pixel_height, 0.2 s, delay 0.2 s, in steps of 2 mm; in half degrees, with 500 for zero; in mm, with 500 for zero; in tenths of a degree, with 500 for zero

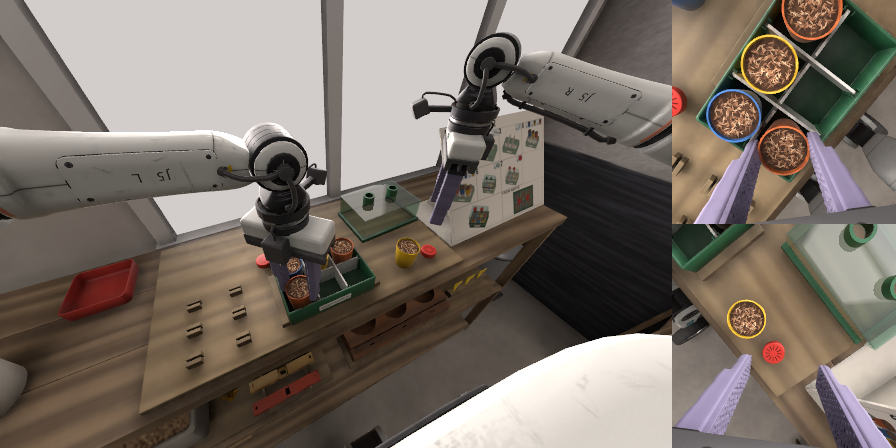R 219 295 388, 0 100 0, 33 0 94, 70. L -69 369 238, 0 100 0, 94 0 -33, 50. Base. Camera 1245, 0 66 75, 100 0 0

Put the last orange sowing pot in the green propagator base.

R436207475 L298286438500500500520
